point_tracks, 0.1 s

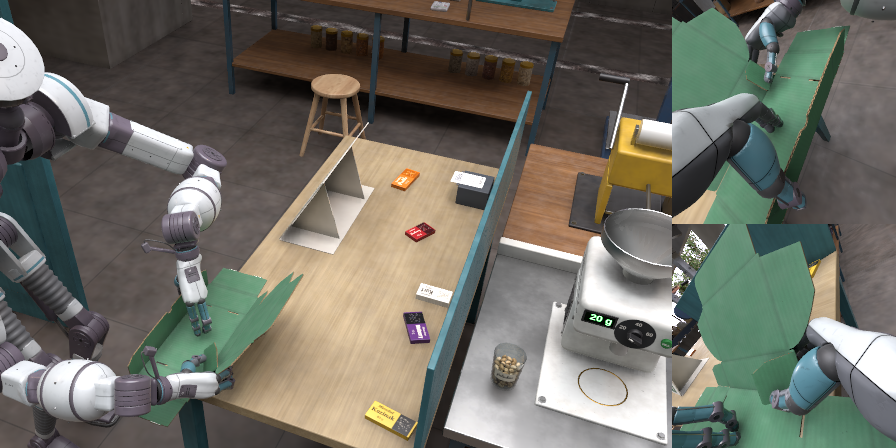R -316 362 1711, 14 -20 97, 95 31 -7, 43, tips 22 25 153, 29 89 155, 6 89 154. L -407 240 1857, -15 64 75, -48 -71 51, 119, tips 22 9 152, 30 -130 153, 6 -131 154. Base. Camera 2135, 3 -80 -60
0: (196.6, 383.5, 1.594)
1: (201.0, 359.3, 1.713)
2: (224.0, 367.3, 1.709)
3: (0.022, 0.025, 0.153)
4: (0.029, 0.089, 0.155)
5: (0.006, 0.089, 0.154)
10: (189.1, 284.1, 1.766)
11: (180.9, 289.7, 1.892)
12: (199.1, 328.2, 1.821)
13: (0.022, 0.009, 0.152)
14: (0.030, -0.130, 0.153)
15: (0.006, -0.131, 0.154)
base: (0.000, 0.000, 0.000)

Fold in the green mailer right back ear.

0: (188.1, 393.9, 1.568)
1: (193.9, 369.2, 1.687)
2: (216.7, 376.7, 1.682)
3: (0.022, 0.027, 0.153)
10: (190.8, 287.2, 1.771)
11: (181.5, 290.9, 1.897)
12: (199.9, 330.3, 1.830)
13: (0.022, 0.008, 0.152)
15: (0.004, -0.138, 0.154)
